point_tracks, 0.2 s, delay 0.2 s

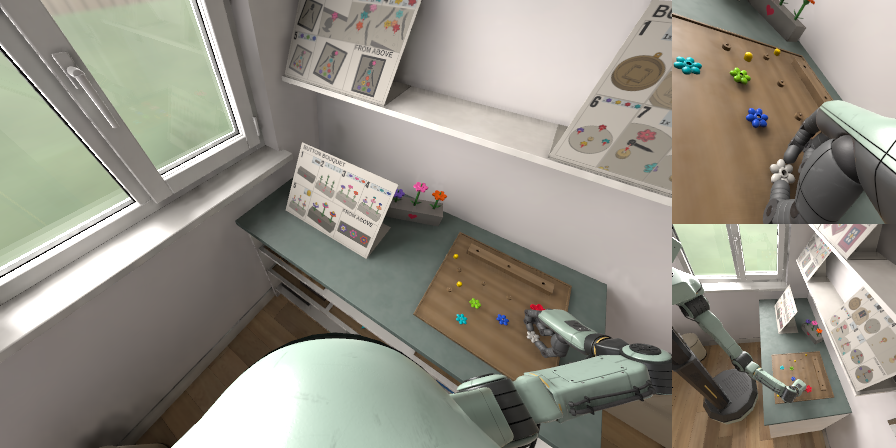R 592 338 738, 0 64 76, -5 -76 64, 13, tips 23 33 129, 24 78 130, 8 52 86, -13 48 76. Base. Camera 1618, 0 -64 -77
0: (560.5, 322.4, 0.647)
1: (535.5, 341.8, 0.728)
2: (529.3, 330.1, 0.749)
3: (0.023, 0.033, 0.129)
4: (0.024, 0.078, 0.130)
5: (0.008, 0.052, 0.086)
6: (-0.013, 0.048, 0.076)
base: (0.000, 0.000, 0.000)

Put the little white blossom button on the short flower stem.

0: (554.8, 311.6, 0.646)
1: (530.2, 331.7, 0.728)
2: (524.6, 321.2, 0.748)
3: (0.022, 0.034, 0.127)
4: (0.024, 0.074, 0.129)
5: (0.008, 0.053, 0.081)
6: (-0.013, 0.049, 0.072)
